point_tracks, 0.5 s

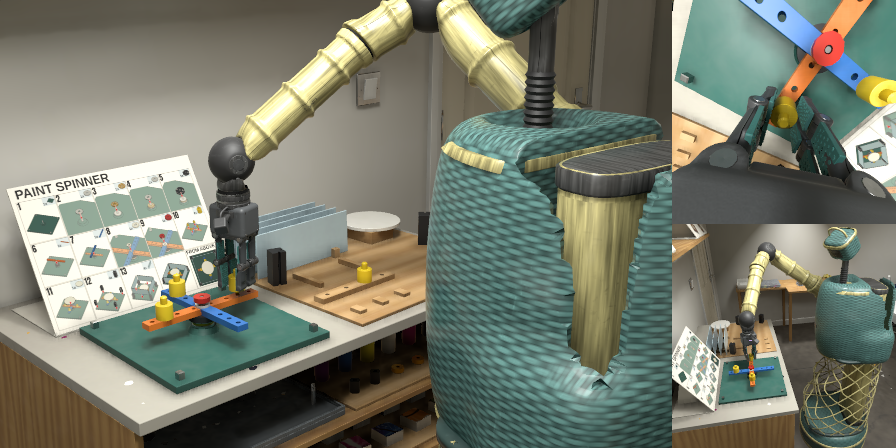R -191 101 1823, 1 95 30, -86 -15 49, 29. Base. Camera 731, -1 -96 -29
0: (233.1, 216.2, 1.787)
1: (246.0, 277.9, 1.812)
2: (225.4, 273.5, 1.835)
base: (0.000, 0.000, 0.000)

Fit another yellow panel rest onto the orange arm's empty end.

0: (233.4, 222.1, 1.791)
1: (244.2, 283.1, 1.818)
2: (227.7, 279.5, 1.837)
